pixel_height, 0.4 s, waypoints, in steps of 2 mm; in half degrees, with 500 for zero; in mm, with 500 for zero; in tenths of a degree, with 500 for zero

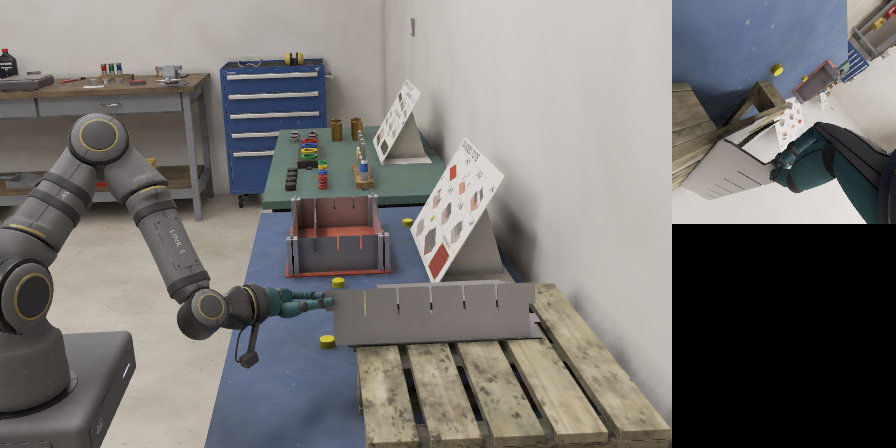R -31 492 1057, 100 0 3, -3 21 98, 0, tips 11 32 104, 19 41 105, 6 44 105. Base. Camera 1444, -1 32 95, 100 3 0

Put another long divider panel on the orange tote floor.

R327303477524500501500t505516494i499497498m499493497 B500500500
